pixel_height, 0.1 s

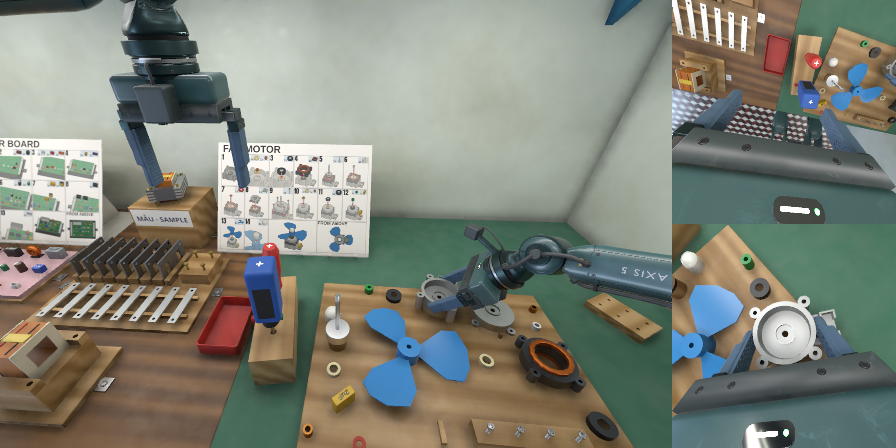R 224 443 422, -53 77 35, 55 0 84, 79. L -183 149 350, 0 100 0, 100 0 -5, 110. Base. Camera 495, 0 54 84, 100 0 0

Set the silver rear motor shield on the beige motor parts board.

R441292050500500500492 L197175346
